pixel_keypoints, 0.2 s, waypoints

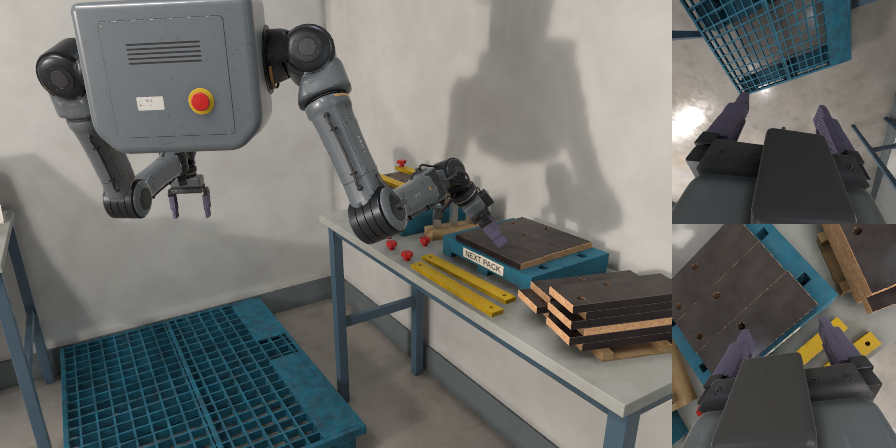R 415 23 1392, 66 71 26, -6 39 -92, 94. L -460 -33 1714, 5 94 34, 100 -3 -7, 94. Base. Camera 1501, -5 -94 -34

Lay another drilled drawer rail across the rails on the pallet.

R638461486658504485670525481 L351429500 B500500500
